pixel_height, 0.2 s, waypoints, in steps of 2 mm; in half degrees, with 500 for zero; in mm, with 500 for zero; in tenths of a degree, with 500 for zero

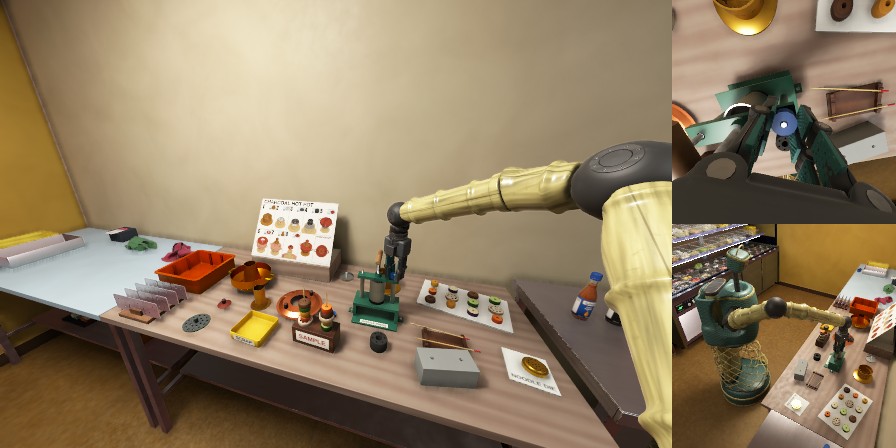R 219 446 730, 1 100 1, 69 1 -73, 27. Base. Camera 1451, 0 32 95, 100 0 0

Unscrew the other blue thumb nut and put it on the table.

R394273502498447499494 B500500500
